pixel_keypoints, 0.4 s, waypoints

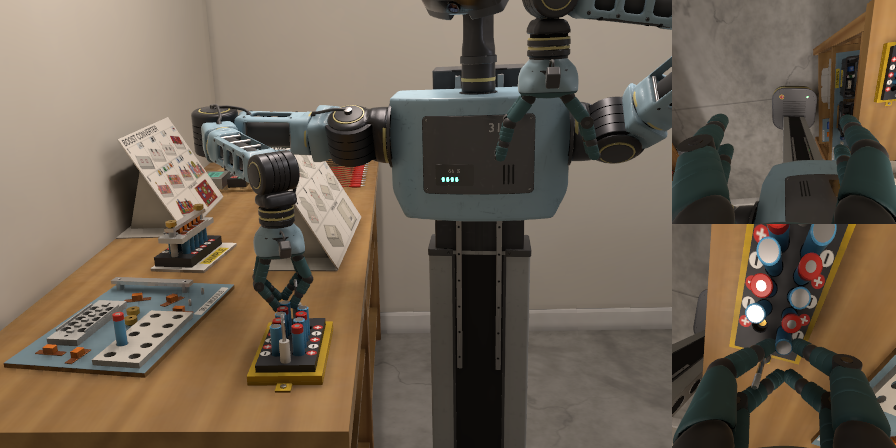R -91 127 1223, 5 96 28, -97 11 -20, 13, tips 19 -15 130, 19 14 131, -19 6 128, -19 -6 128. L 313 -111 1062, 6 96 28, -98 0 21, 112, tips 19 66 131, 19 -66 131, -19 -66 131, -19 66 131. Base. Camera 1390, -5 -96 -28

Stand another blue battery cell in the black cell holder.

R440494496459592497432597495t500491500i500509500m500510501r500490501 L709265500662389500753386500 B500500500
